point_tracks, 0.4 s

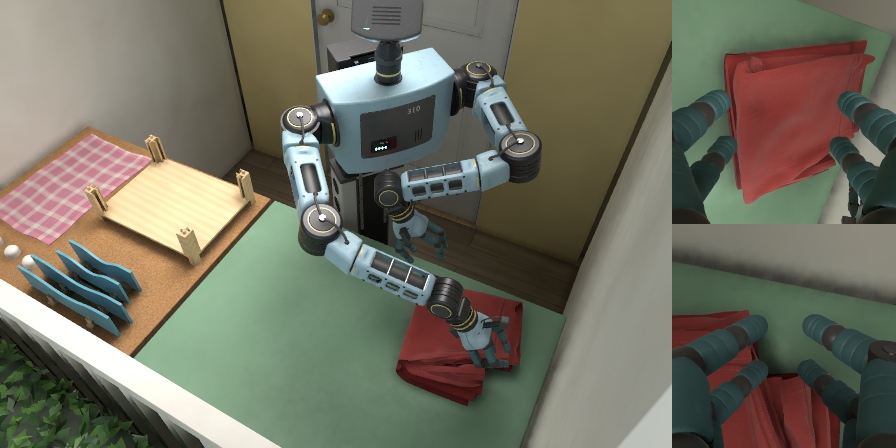R 369 300 1257, 63 65 42, -31 71 -63, 22, tips 19 -18 131, 19 20 131, -19 18 131, -19 -20 131. L 230 70 1402, 49 68 54, 81 -14 -56, 70, tips 19 43 131, 19 -43 131, -19 -43 131, -19 43 131. Base. Camera 1282, -6 -67 -74
0: (469.3, 324.5, 1.207)
1: (498.1, 346.9, 1.271)
2: (495.8, 362.8, 1.244)
3: (0.019, -0.018, 0.131)
4: (0.019, 0.020, 0.131)
5: (-0.019, 0.018, 0.131)
6: (-0.019, -0.020, 0.131)
10: (405.5, 218.2, 1.338)
11: (441.8, 248.5, 1.377)
12: (409.9, 252.6, 1.428)
13: (0.019, 0.043, 0.131)
14: (0.019, -0.043, 0.131)
15: (-0.019, -0.043, 0.131)
16: (-0.019, 0.043, 0.131)
base: (0.000, 0.000, 0.000)

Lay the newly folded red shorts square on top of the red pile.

0: (458.5, 324.0, 1.247)
1: (486.5, 347.6, 1.308)
2: (484.8, 358.6, 1.289)
3: (0.019, -0.012, 0.131)
4: (0.019, 0.014, 0.131)
5: (-0.019, 0.010, 0.131)
6: (-0.019, -0.014, 0.131)
10: (405.4, 218.3, 1.338)
11: (441.9, 248.5, 1.377)
12: (409.8, 252.6, 1.428)
